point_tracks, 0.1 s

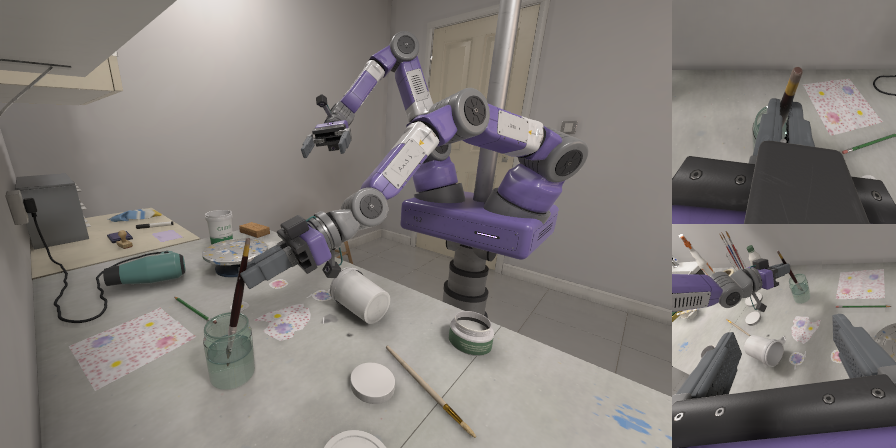R -34 -198 808, -22 64 -73, -95 4 32, 94. L -135 80 479, -83 47 -31, -47 -27 84, 10. Camera 394, 0 -95 -30
0: (332.4, 129.2, 0.896)
1: (342.8, 145.6, 0.790)
2: (302.5, 150.7, 0.826)
10: (313.9, 236.8, 0.516)
11: (246.9, 270.2, 0.491)
12: (251.3, 277.9, 0.466)

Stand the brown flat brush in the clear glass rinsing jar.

0: (332.3, 129.2, 0.896)
1: (342.8, 145.6, 0.790)
2: (302.5, 150.7, 0.826)
10: (313.7, 247.5, 0.522)
11: (248.1, 282.2, 0.493)
12: (251.0, 287.8, 0.476)
